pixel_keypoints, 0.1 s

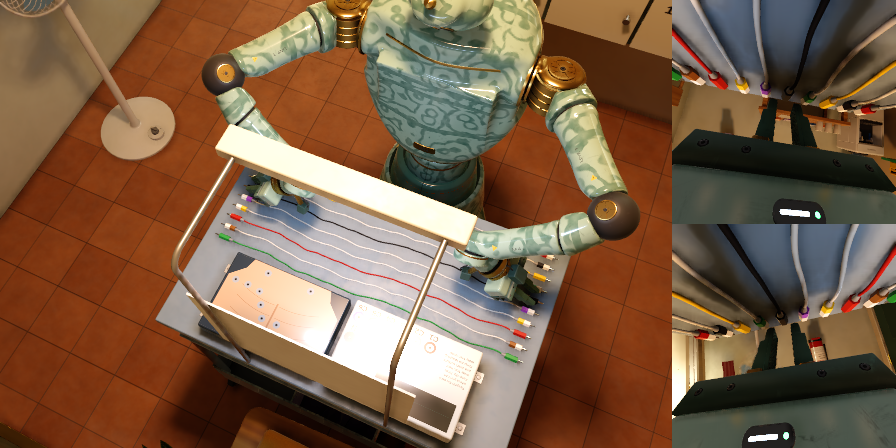R -209 -100 1600, -64 1 77, -42 83 -36, 20. L 447 163 1440, 72 54 43, 42 -84 34, 20. Base. Camera 1429, -5 -42 -91

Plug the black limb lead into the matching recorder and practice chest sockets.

R446440509423435508415454508 L660568509694596509689618509 B500500500
